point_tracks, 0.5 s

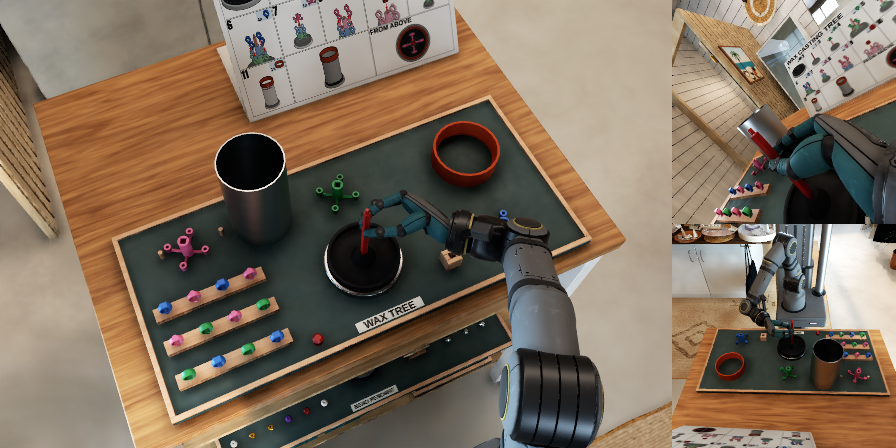R 46 4 951, -93 35 -9, -35 -81 47, 4, tips 13 31 105, 20 47 105, 5 47 105. Base. Camera 968, -1 -47 -88
0: (444.7, 196.5, 0.962)
1: (370.5, 232.8, 0.946)
2: (364.3, 219.3, 0.957)
3: (0.013, 0.031, 0.105)
4: (0.020, 0.047, 0.105)
5: (0.005, 0.047, 0.105)
base: (0.000, 0.000, 0.000)

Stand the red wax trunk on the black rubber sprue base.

0: (444.1, 196.9, 0.963)
1: (370.1, 233.5, 0.947)
2: (363.7, 219.5, 0.958)
3: (0.014, 0.030, 0.105)
4: (0.020, 0.048, 0.105)
5: (0.006, 0.048, 0.105)
